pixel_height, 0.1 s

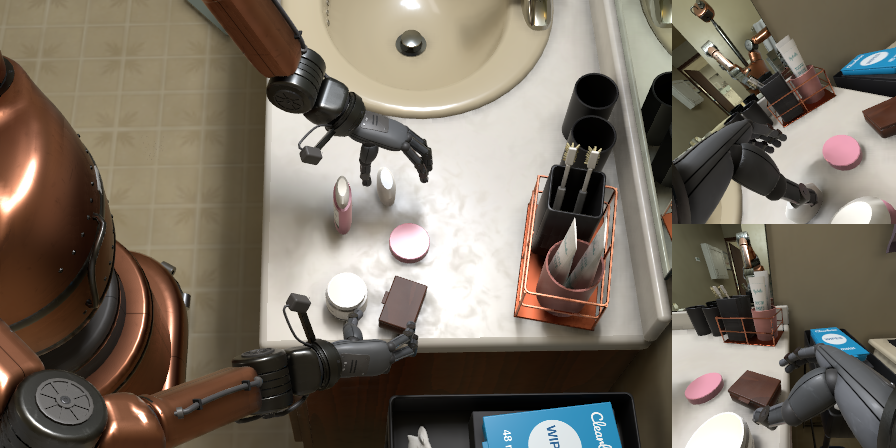R 42 1248 481, 27 60 75, 95 -2 -33, 61, tips 13 2 105, 20 76 105, 5 76 105, -8 34 55. L 64 1226 701, 18 94 -28, -98 18 -1, 71, tips 12 2 105, 18 -81 106, 4 -82 106, -11 -82 102. Camera 1312, -2 89 45, 100 2 0

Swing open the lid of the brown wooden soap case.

R384323056500502500501t500500500i500500500m500500500r500500500 L403197110499510502501t500500500i500500500m500500500r500500500
